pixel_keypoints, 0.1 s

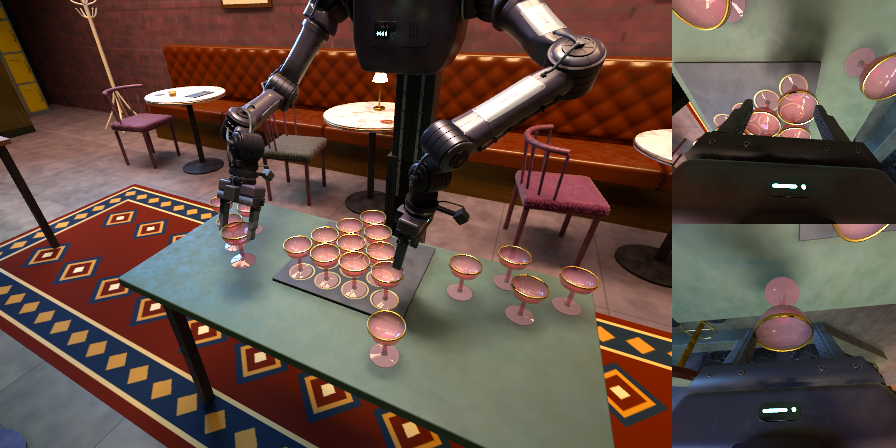R -247 17 862, -17 97 19, 88 23 -41, 79. L 167 69 821, -11 80 59, -55 45 -70, 88. Base. Camera 1399, -2 -85 -53

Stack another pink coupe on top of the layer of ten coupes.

R422419492403485491431497495 L603475502578556499595518508 B500500500
